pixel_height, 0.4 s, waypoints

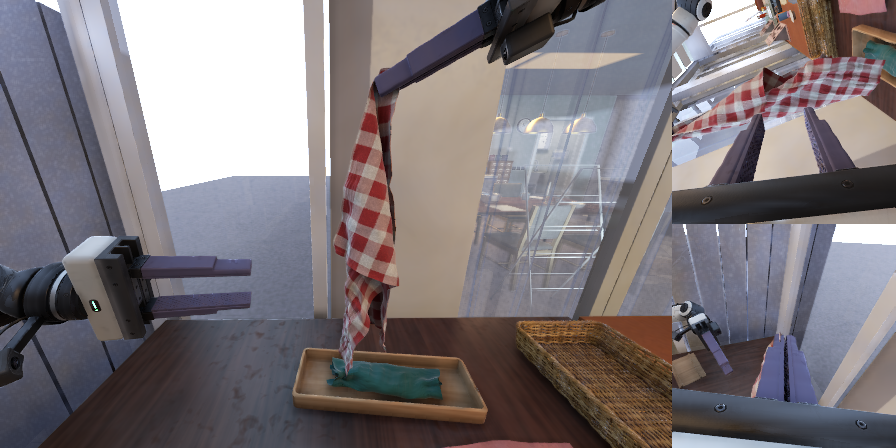R 68 -89 340, -83 39 40, 44 0 90, 2. L -134 177 279, 95 13 28, -18 97 17, 50. Base. Head 0 17. Camera 573, 0 30 95, 100 0 0

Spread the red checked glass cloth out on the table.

R387083662500500500498 L263267413545530510500 B500500500 E500501
